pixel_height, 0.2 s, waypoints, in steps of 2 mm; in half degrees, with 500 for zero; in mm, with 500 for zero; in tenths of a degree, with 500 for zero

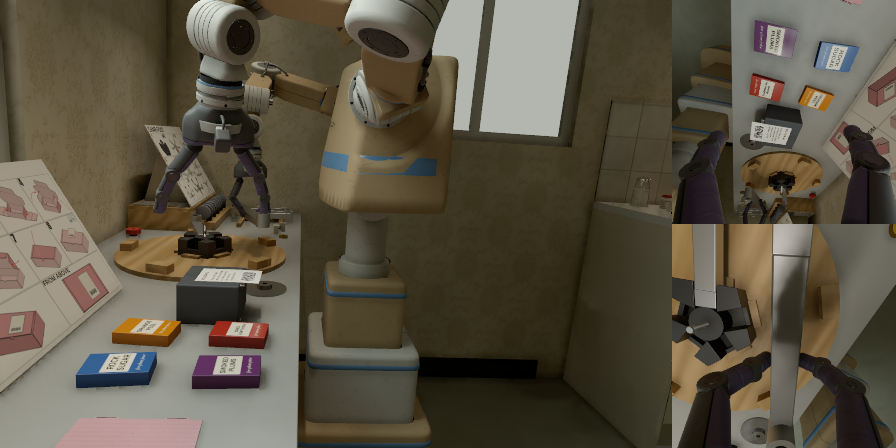R -228 221 1240, 0 100 2, 88 -1 48, 23, tips 0 -19 144, 0 20 145. L -169 107 645, -11 95 29, -94 0 -35, 126, tips 0 75 146, 0 -74 147. Base. Camera 1125, 1 19 98, 100 -6 0

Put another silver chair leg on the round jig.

R246218449500467500485t500530484i500456473 L214204509500500500500 B500500500
